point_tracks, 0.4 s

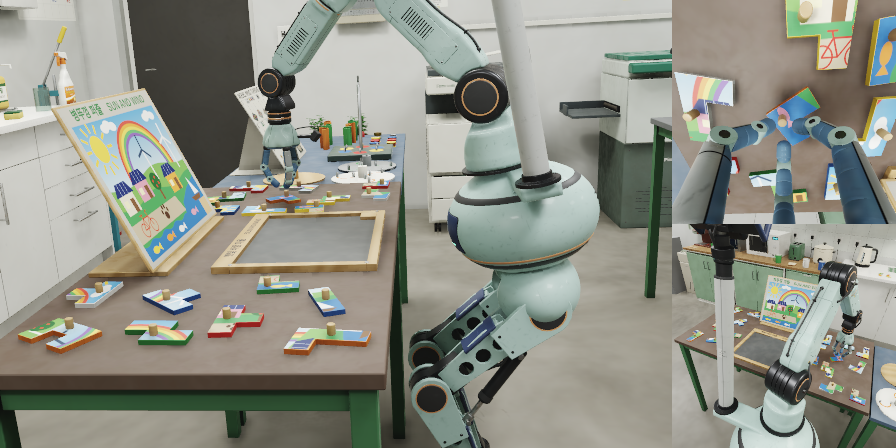R -133 -108 1827, 5 96 26, -62 23 -75, 23, tips 0 -20 147, 17 10 147, -17 10 147. Base. Camera 402, -6 -97 -26
0: (279.7, 133.9, 1.796)
1: (288.7, 179.1, 1.843)
2: (277.4, 182.2, 1.811)
3: (0.000, -0.020, 0.147)
4: (0.017, 0.010, 0.147)
5: (-0.017, 0.010, 0.147)
base: (0.000, 0.000, 0.000)

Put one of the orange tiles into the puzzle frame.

0: (282.3, 141.2, 1.802)
1: (291.2, 186.0, 1.849)
2: (279.9, 189.3, 1.817)
